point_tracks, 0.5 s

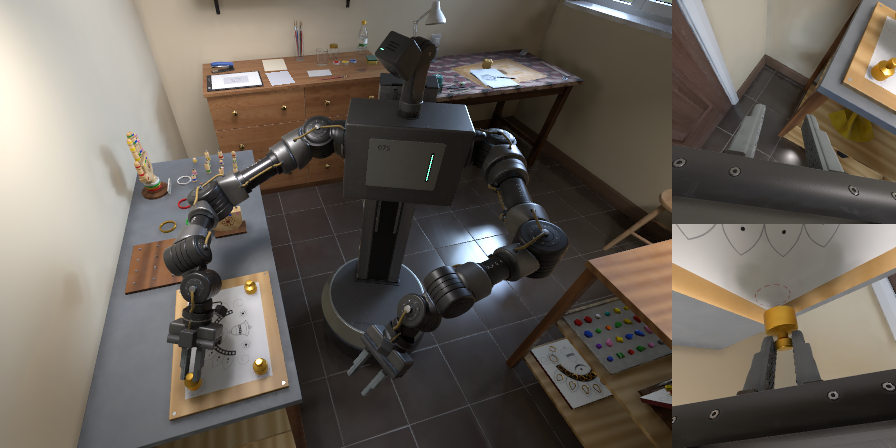R -339 351 787, -12 99 0, 99 12 -10, 19. L 54 352 759, -59 78 20, -57 -58 58, 42. Base. Camera 883, 1 -71 -70
0: (196.1, 322.2, 0.787)
1: (182.0, 371.9, 0.789)
2: (197.7, 374.6, 0.785)
10: (392.5, 341.5, 0.734)
11: (351.0, 367.9, 0.777)
12: (367.8, 391.4, 0.741)
base: (0.000, 0.000, 0.000)

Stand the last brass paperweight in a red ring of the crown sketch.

0: (197.5, 325.5, 0.805)
1: (187.3, 374.8, 0.806)
2: (195.2, 376.2, 0.804)
10: (392.5, 341.3, 0.734)
11: (351.0, 367.7, 0.777)
12: (367.8, 391.2, 0.741)
